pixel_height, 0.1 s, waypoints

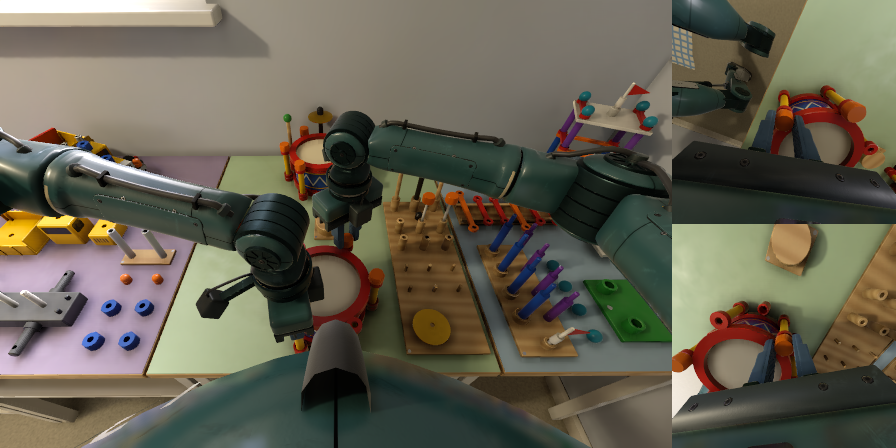R 20 434 357, 0 100 0, 82 0 57, 24. L -62 434 192, 0 100 0, -24 0 97, 24. Base. Head 0 48. Camera 547, 0 74 67, 100 0 0

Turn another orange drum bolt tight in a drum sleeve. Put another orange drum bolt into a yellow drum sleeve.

R347237110501586500492 L294321113500586500490 B500500500
